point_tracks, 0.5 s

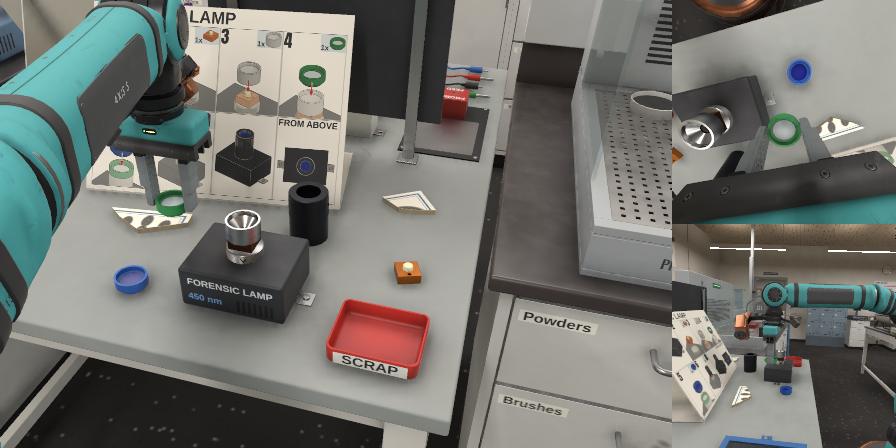R -215 -35 828, -1 82 57, -96 -16 22, 43. Camera 561, 2 -82 -57
0: (156.7, 111.7, 0.760)
1: (192.8, 200.1, 0.821)
2: (149.0, 192.9, 0.835)

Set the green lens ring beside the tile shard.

0: (140.4, 164.7, 0.822)
1: (171.4, 242.5, 0.885)
2: (137.4, 236.1, 0.896)
